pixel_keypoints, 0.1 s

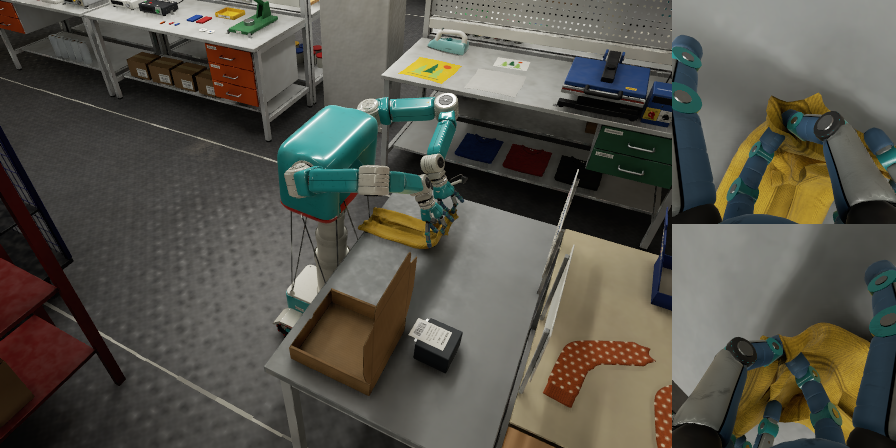R 390 30 1797, 46 78 42, -61 -7 79, 0, tips 0 -4 123, 75 0 122, 0 10 121, -75 0 122. L 452 -51 1892, 42 82 38, 61 5 -79, 0, tips 0 6 123, 76 0 122, 0 -8 120, -75 0 122. Base. Camera 2131, -3 -75 -66

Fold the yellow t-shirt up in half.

R585468502602506499600505495t500530472i501500500m500461461r500500500 L598436502613473499610474495t500469472i500500500m500536463r500500500 B500500500
